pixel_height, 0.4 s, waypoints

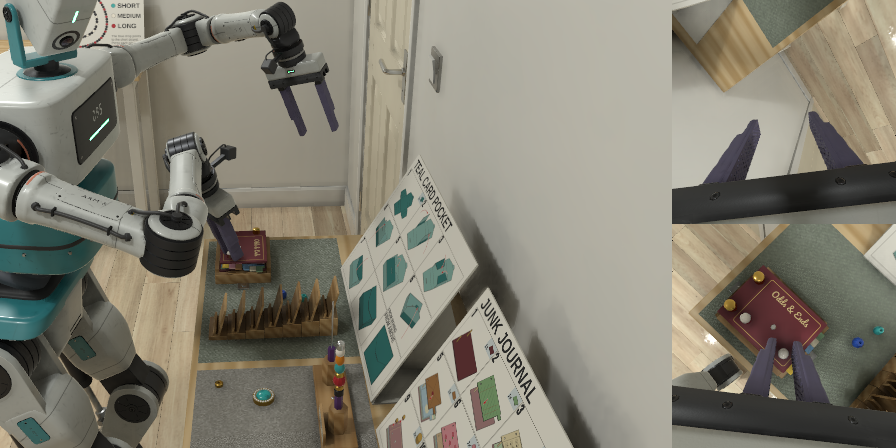R -194 803 1352, 26 94 23, 66 0 -75, 23. L -25 636 1627, 34 94 7, -89 30 34, 70. Base. Camera 865, 1 48 88, 100 -2 0

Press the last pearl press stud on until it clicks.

R232244075489500512500 L317126229500501500500 B500500500
